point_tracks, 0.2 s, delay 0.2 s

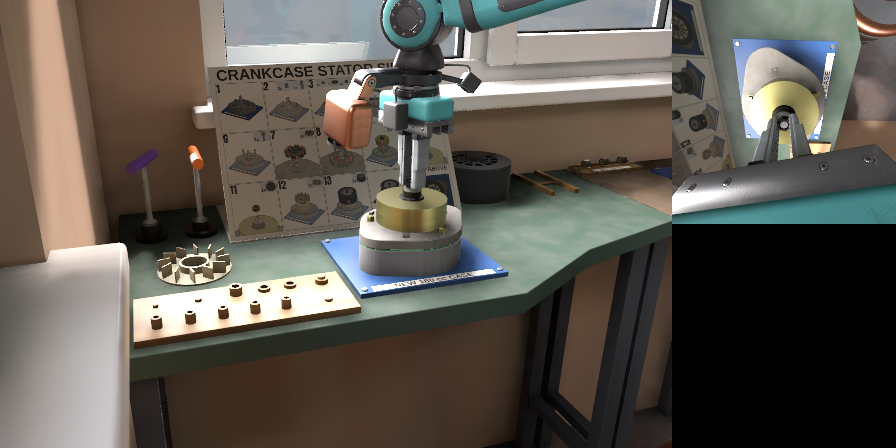R 112 -67 901, 1 93 36, 53 30 -79, 16. Base. Camera 396, -1 -93 -36
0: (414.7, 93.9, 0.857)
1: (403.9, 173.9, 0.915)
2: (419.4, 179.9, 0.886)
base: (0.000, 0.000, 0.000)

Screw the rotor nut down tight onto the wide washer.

0: (414.8, 93.9, 0.857)
1: (413.9, 175.0, 0.909)
2: (409.4, 178.7, 0.893)
